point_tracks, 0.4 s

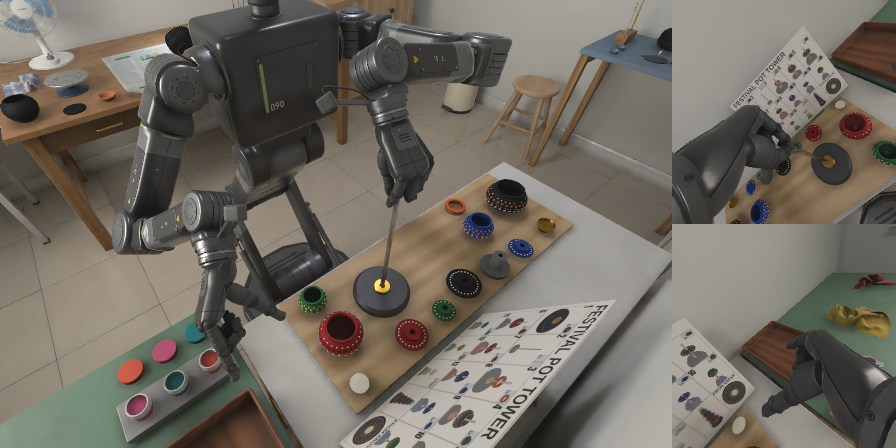R -123 184 543, 65 73 22, -51 63 -59, 68, tips 15 -9 124, 15 103 125, 6 44 74, -10 40 66, -21 39 59. L 102 -42 626, 1 68 73, -45 -65 61, 0, tips 12 -42 124, 22 -46 124, 7 -45 69, -10 -41 62, -22 -41 56. Base. Camera 1515, -1 -68 -73
0: (198.9, 288.5, 0.517)
1: (273.0, 319.2, 0.569)
2: (236.6, 366.3, 0.518)
3: (0.015, -0.009, 0.124)
4: (0.015, 0.103, 0.125)
5: (0.006, 0.044, 0.074)
6: (-0.010, 0.040, 0.066)
7: (-0.021, 0.039, 0.059)
10: (400.7, 142.5, 0.538)
11: (389.1, 196.2, 0.632)
12: (395.3, 203.0, 0.620)
13: (0.012, -0.042, 0.124)
14: (0.022, -0.046, 0.124)
15: (0.007, -0.045, 0.069)
16: (-0.010, -0.041, 0.062)
17: (-0.022, -0.041, 0.056)
base: (0.000, 0.000, 0.000)

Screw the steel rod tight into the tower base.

0: (199.3, 289.2, 0.516)
1: (273.3, 320.0, 0.569)
2: (237.0, 367.0, 0.518)
4: (0.015, 0.102, 0.125)
6: (-0.010, 0.040, 0.067)
7: (-0.022, 0.039, 0.059)
10: (402.3, 143.4, 0.538)
11: (390.4, 197.1, 0.632)
12: (396.7, 203.9, 0.619)
13: (0.005, -0.037, 0.124)
14: (0.025, -0.057, 0.126)
16: (-0.010, -0.041, 0.061)
17: (-0.022, -0.041, 0.055)
